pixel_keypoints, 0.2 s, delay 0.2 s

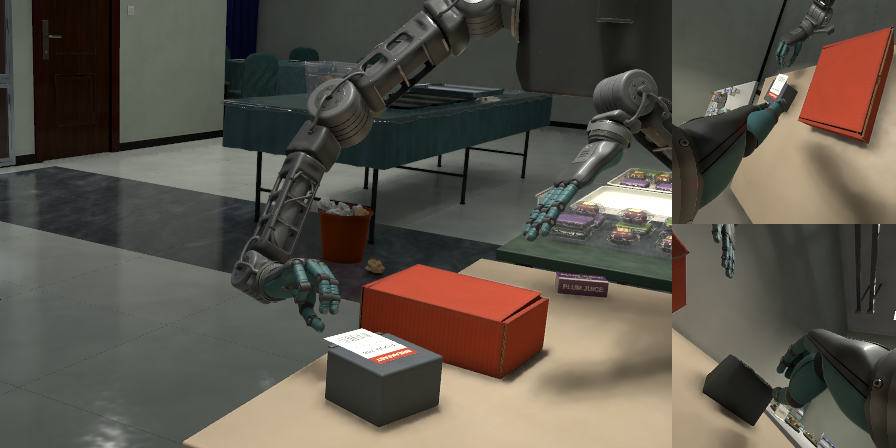R -19 136 1277, 31 64 -71, 37 -77 -53, 21, tips 15 30 124, 23 66 125, 6 66 125, -10 40 66. L 382 16 1307, 20 98 3, 91 -19 36, 30, tips 55 -104 74, 27 -144 97, 4 -154 102, -17 -145 98. Base. Camera 1312, 6 -97 -23

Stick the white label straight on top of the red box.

R468569491490663490498637493t499501500i500496500m500496501r500500501 L726415490745529496716535506i500501501m500500500r500500499
